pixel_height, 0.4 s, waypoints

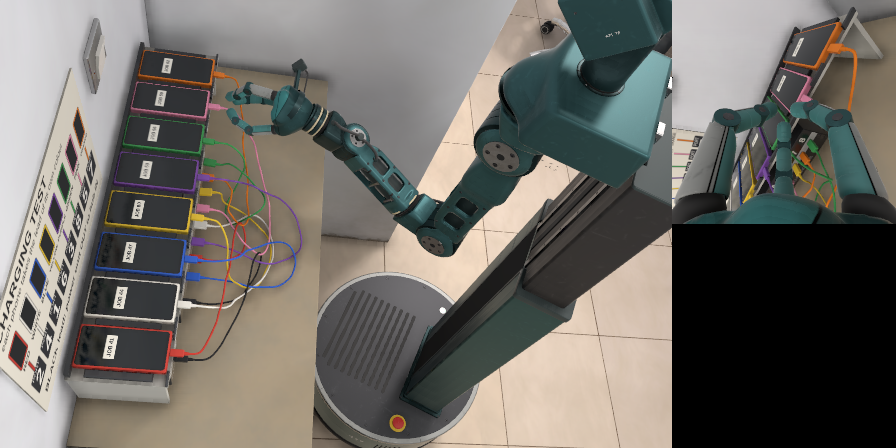R -29 1042 825, -92 29 27, 28 96 -6, 19, tips 0 -18 153, 15 9 152, -15 9 152. Base. Camera 1228, 15 87 47, 99 -17 0

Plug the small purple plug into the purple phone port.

R235066169489502471501i500500500m500500500 B500500500
